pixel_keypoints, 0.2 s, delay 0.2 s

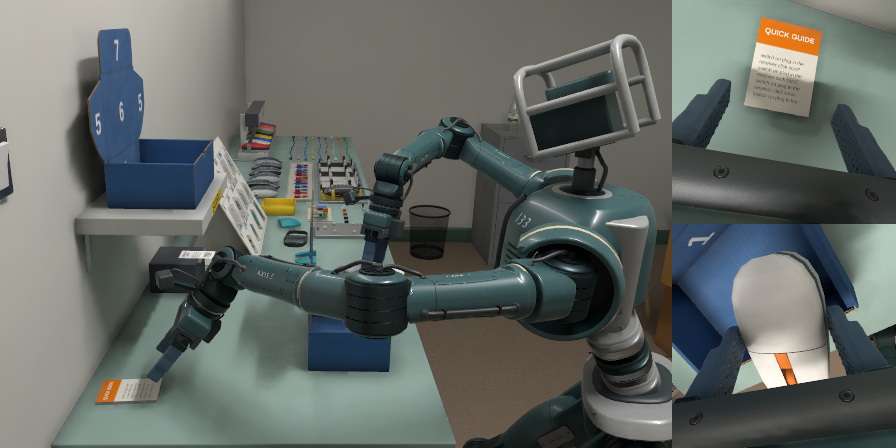R 72 93 1350, -20 97 12, 35 -4 94, 69. L -299 231 1119, -63 76 17, -10 -29 95, 85. Base. Camera 627, 2 -95 -30

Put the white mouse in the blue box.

R525502436516599429516588433 L367623500 B500500500
